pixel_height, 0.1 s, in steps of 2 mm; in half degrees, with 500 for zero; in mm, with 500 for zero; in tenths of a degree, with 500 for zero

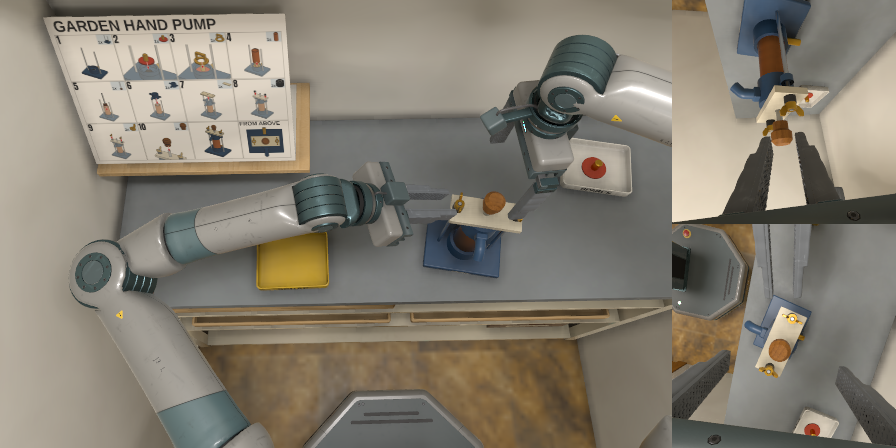R 280 752 369, 1 100 0, -10 0 99, 128. L 185 818 343, 81 54 22, -26 0 97, 28. Base. Camera 1916, 0 94 35, 100 0 0

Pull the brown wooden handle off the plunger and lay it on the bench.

R508183571500501501475 L452205542 B500500500
